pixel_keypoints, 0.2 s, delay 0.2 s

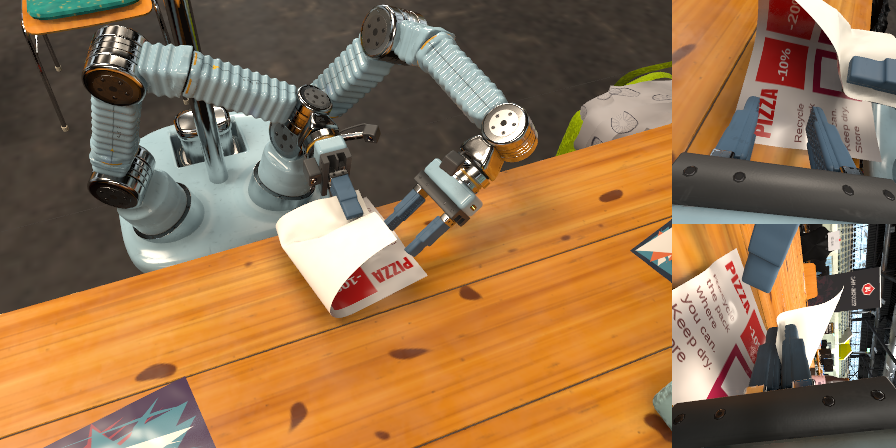R 26 -17 876, 34 82 -46, 6 -51 -86, 6. L 107 18 869, -69 69 20, -51 -67 54, 50. Camera 1490, 0 -63 -78

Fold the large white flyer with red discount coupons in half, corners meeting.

R490397500514487497516477503 L616455527552512529576556530
